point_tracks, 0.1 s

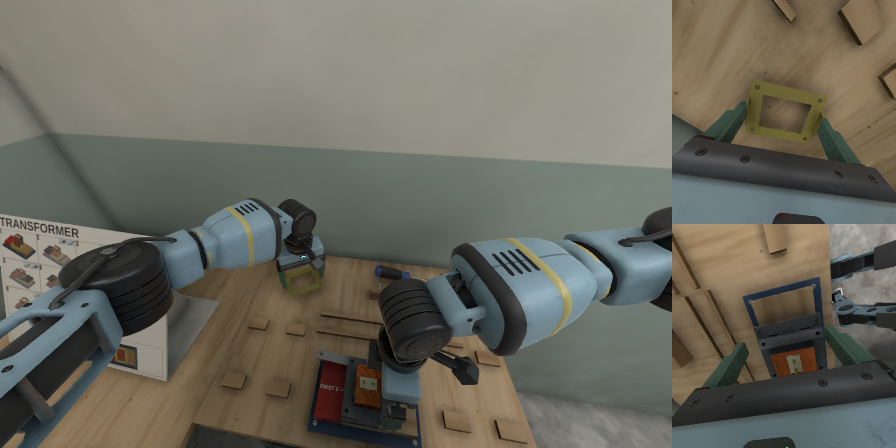R 94 277 421, 1 79 62, -16 61 -78, 106. L -92 150 668, -1 79 62, -93 23 -30, 95. Head 0 38. Camera 564, 0 -79 -62
0: (399.5, 349.4, 0.347)
1: (388.3, 344.9, 0.470)
2: (389.5, 426.6, 0.372)
10: (298.4, 245.4, 0.594)
11: (281.6, 282.9, 0.651)
12: (321.6, 270.8, 0.685)
head: (0.000, 0.665)

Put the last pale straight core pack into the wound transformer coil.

0: (407.1, 329.2, 0.367)
1: (394.5, 330.0, 0.490)
2: (397.2, 403.7, 0.392)
10: (301.6, 245.0, 0.559)
11: (285.0, 281.1, 0.626)
12: (324.8, 275.0, 0.642)
